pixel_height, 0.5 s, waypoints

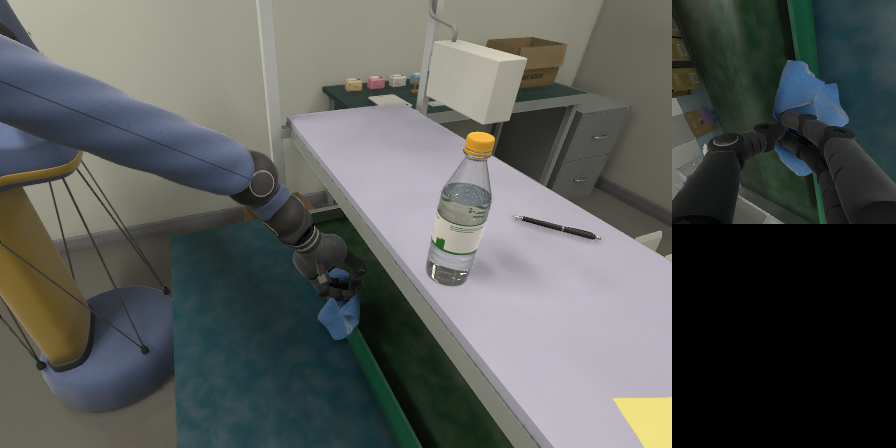R 37 595 590, 48 86 18, -87 49 -7, 0, tips 0 -10 176, 15 6 178, -15 6 178. Camera 728, 1 58 81, 100 -1 0

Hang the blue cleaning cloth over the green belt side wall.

R360291107506501486500t500520490i500484492m500486493
